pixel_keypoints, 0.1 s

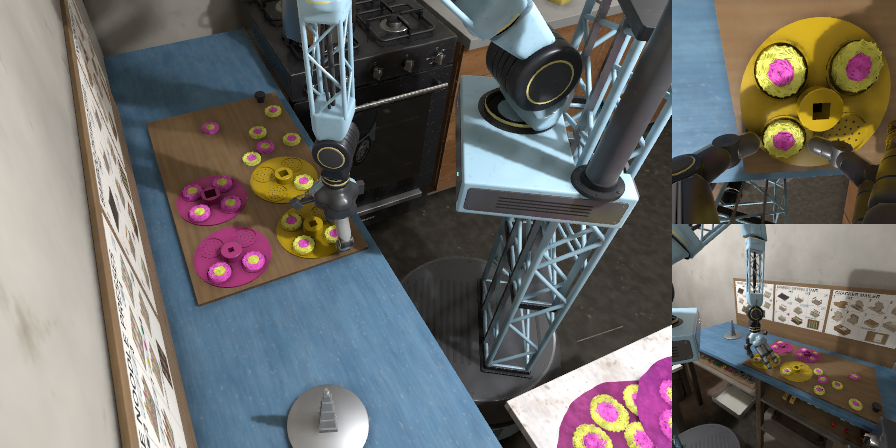R -2 19 1213, -1 64 77, -31 -74 60, 56, tips 0 -40 164, 30 123 159, 0 39 166, -30 123 158. Base. Camera 947, -1 -66 -75

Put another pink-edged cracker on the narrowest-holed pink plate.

R498457495503527494492489498t500499500i500502498m500500500r500502499 B500500500
